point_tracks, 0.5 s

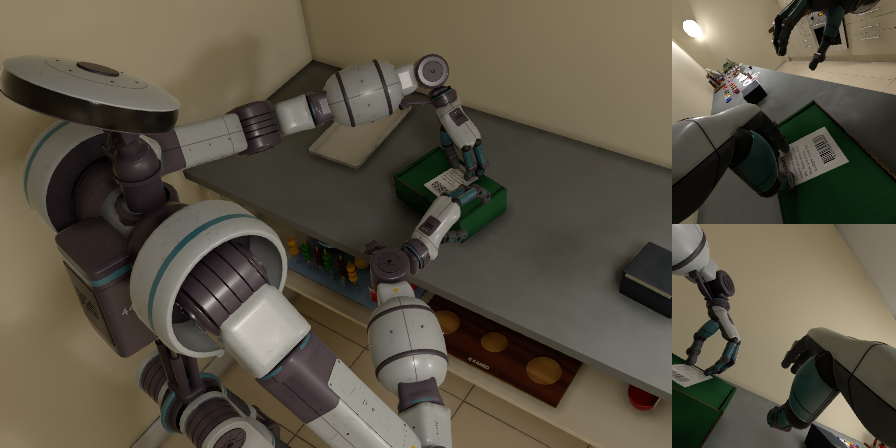R 293 -19 1633, 72 -4 70, 32 -87 -38, 74, tips 21 11 153, 30 105 154, 6 106 154. L 313 -140 1847, 17 70 69, -58 -49 65, 33, tips 20 -31 153, 30 -85 154, 6 -85 155. Base. Camera 2215, -15 -69 -71
0: (434.4, 216.0, 1.549)
1: (460.1, 232.8, 1.651)
2: (476.9, 195.4, 1.615)
3: (0.021, 0.011, 0.153)
4: (0.030, 0.105, 0.154)
5: (0.006, 0.106, 0.154)
10: (458.4, 128.5, 1.765)
11: (453.9, 162.1, 1.864)
12: (468.7, 171.5, 1.830)
13: (0.020, -0.031, 0.153)
14: (0.030, -0.085, 0.154)
15: (0.006, -0.085, 0.155)
base: (0.000, 0.000, 0.000)

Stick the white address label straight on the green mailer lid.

0: (435.3, 215.2, 1.549)
1: (461.0, 232.0, 1.651)
2: (477.9, 194.5, 1.615)
10: (448.7, 137.0, 1.764)
11: (444.8, 170.3, 1.863)
12: (459.6, 179.9, 1.828)
13: (0.021, -0.031, 0.153)
15: (0.006, -0.084, 0.154)
